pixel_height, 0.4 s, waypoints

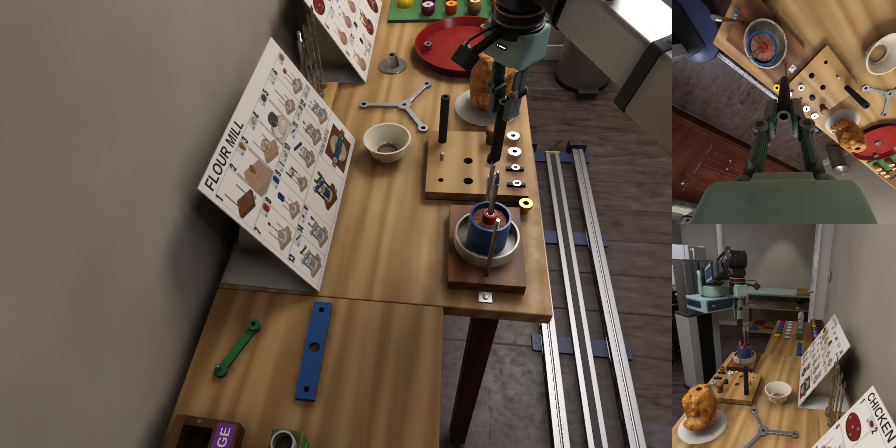R 205 500 637, 1 100 -2, -58 2 82, 17. Camera 779, -8 76 64, 99 11 0

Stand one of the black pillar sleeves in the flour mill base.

R500121247499500501493
